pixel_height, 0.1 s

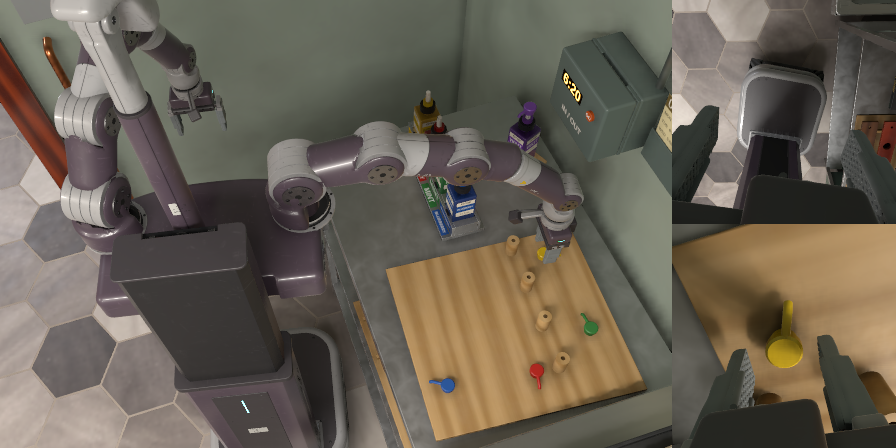R 374 1460 853, 0 100 0, 14 0 -99, 50. L -424 1293 1132, 0 100 0, 100 0 9, 94. Base. Camera 1511, -7 84 54, 100 8 0

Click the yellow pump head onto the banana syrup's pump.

R543251033500500500500 L201125218500500500500 B500500500
